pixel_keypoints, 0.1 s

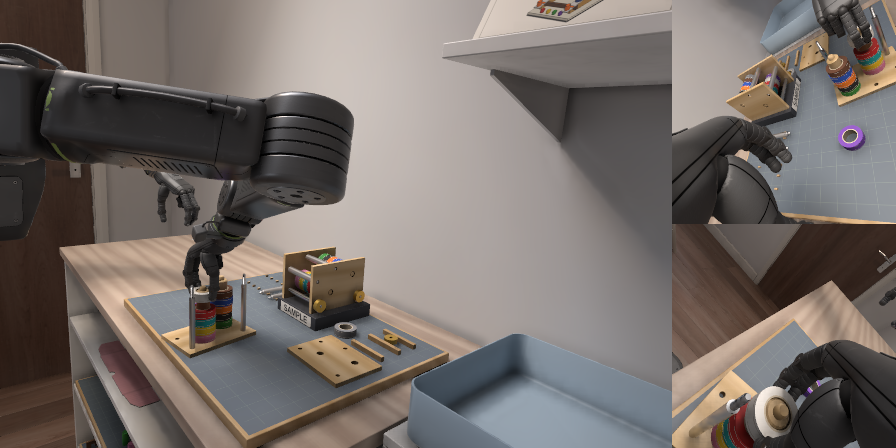R -236 119 791, -5 98 19, -76 -16 63, 37, tips 13 13 104, 20 64 105, 5 63 105, -8 36 47, -18 35 43. L -370 -11 1027, -6 98 20, -96 -11 25, 53, tips 12 -6 104, 20 -72 105, 6 -72 105, -8 -34 56, -18 -33 50. Base. Camera 401, 6 -98 -20

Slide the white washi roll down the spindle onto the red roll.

R367513504374615510361605499t501513498i499494499m500494498r500500500l501499501 L340414500328489499353494501t500500500i500500500m500500500r500500500l500500500
